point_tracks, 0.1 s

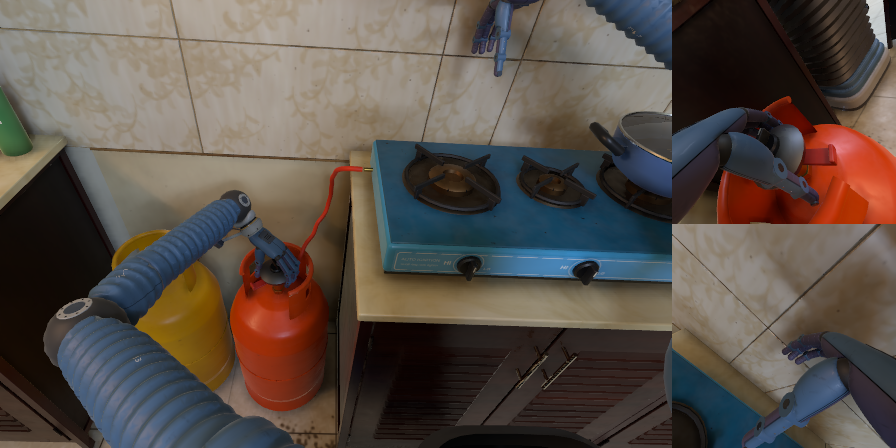R 318 -346 786, -6 73 68, 0 -68 73, 116, tips 15 -27 139, 23 111 142, 6 111 142, -11 111 137. L -184 154 1085, 0 81 58, -92 -22 31, 84, tips 16 8 145, 23 -93 141, 6 -88 142, -10 -94 137. Camera 1457, 6 -73 -68
0: (508.2, -8.4, 0.704)
1: (497.4, 69.9, 0.736)
2: (478.0, 46.7, 0.836)
3: (0.015, -0.027, 0.139)
4: (0.023, 0.111, 0.142)
5: (0.006, 0.111, 0.142)
6: (-0.011, 0.111, 0.137)
10: (266.7, 243.8, 1.016)
11: (255.8, 271.6, 1.102)
12: (287.2, 281.0, 1.069)
13: (0.016, 0.008, 0.145)
14: (0.023, -0.093, 0.141)
15: (0.006, -0.088, 0.142)
16: (-0.010, -0.094, 0.137)

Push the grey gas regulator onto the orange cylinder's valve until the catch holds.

0: (507.9, -8.1, 0.705)
1: (497.1, 70.1, 0.737)
2: (477.7, 46.9, 0.837)
10: (267.3, 246.3, 1.026)
11: (258.0, 275.0, 1.107)
12: (284.8, 282.9, 1.080)
13: (0.017, -0.021, 0.148)
14: (0.021, -0.072, 0.141)
15: (0.006, -0.077, 0.140)
16: (-0.010, -0.090, 0.137)
